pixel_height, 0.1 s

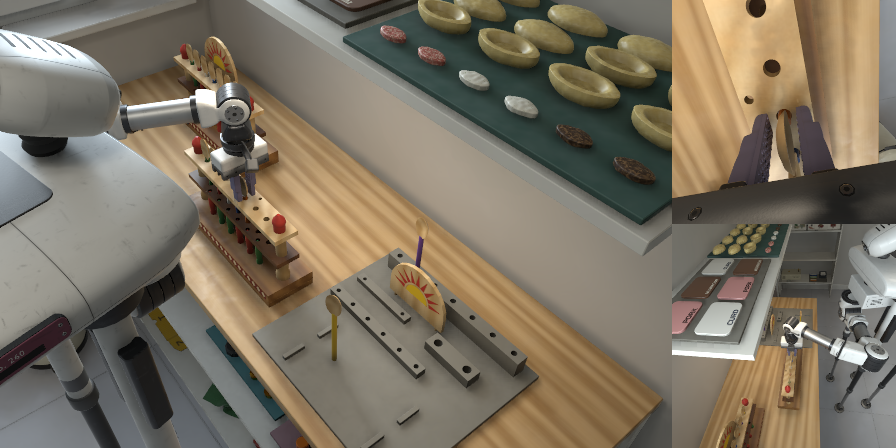R -195 899 1046, 0 100 0, -79 0 -62, 22. Base. Camera 1101, 0 69 72, 100 0 0

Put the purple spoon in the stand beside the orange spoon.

R243191202500500500500 B500500500
